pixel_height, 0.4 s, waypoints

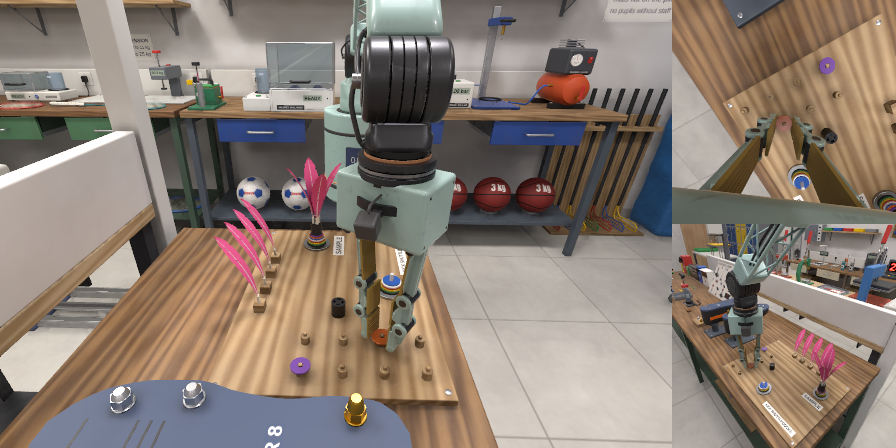R 71 375 395, 0 100 0, -79 0 61, 30. Camera 411, 0 46 89, 100 0 0

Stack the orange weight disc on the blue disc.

R383315053500500500491
